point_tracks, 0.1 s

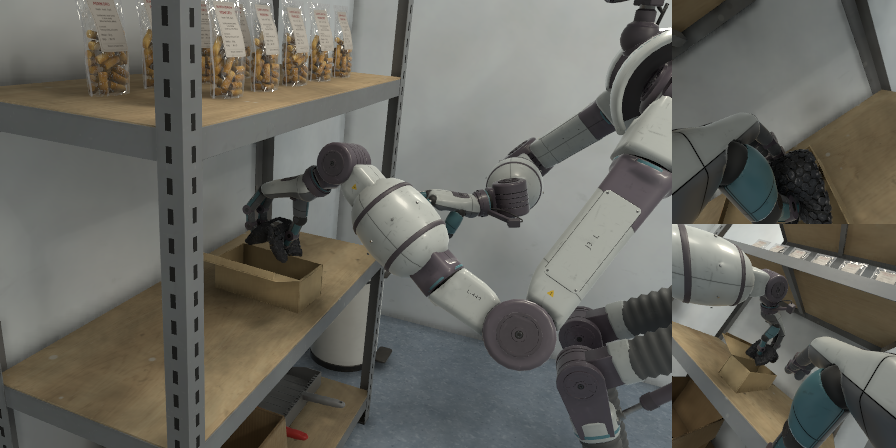R 181 28 1359, -69 70 19, -72 -62 -31, 119, tips 21 -14 152, 30 130 154, 6 130 154. L -135 21 1259, -27 86 43, 87 41 -28, 44, tips 22 -26 153, 29 -88 155, 6 -94 154. Camera 601, 7 -94 -34
0: (448.9, 198.8, 1.335)
1: (431.6, 252.8, 1.380)
2: (391.5, 216.3, 1.337)
3: (0.021, -0.014, 0.152)
4: (0.030, 0.130, 0.154)
5: (0.006, 0.130, 0.154)
10: (285.8, 183.5, 1.208)
11: (285.3, 238.7, 1.250)
12: (260.7, 226.5, 1.268)
13: (0.022, -0.026, 0.153)
14: (0.029, -0.088, 0.155)
15: (0.006, -0.094, 0.154)

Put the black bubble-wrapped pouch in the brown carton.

0: (448.9, 198.9, 1.335)
1: (431.5, 252.9, 1.380)
2: (391.5, 216.4, 1.337)
5: (0.006, 0.130, 0.155)
10: (279.2, 192.0, 1.219)
11: (282.7, 247.0, 1.257)
12: (258.8, 237.2, 1.277)
13: (0.022, -0.029, 0.153)
14: (0.029, -0.087, 0.155)
15: (0.006, -0.093, 0.155)
